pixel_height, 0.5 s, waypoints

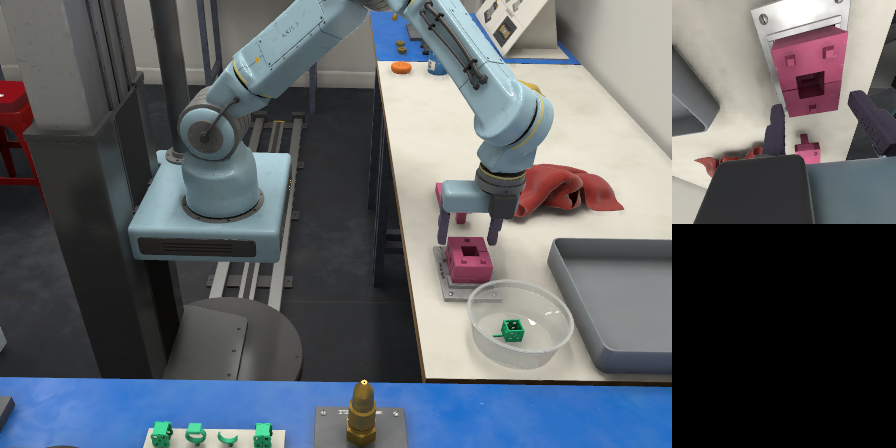R 239 524 716, 0 100 -1, -100 0 0, 64. Camera 583, 1 58 82, 100 -2 0

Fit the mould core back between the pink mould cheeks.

R480195083501501501475
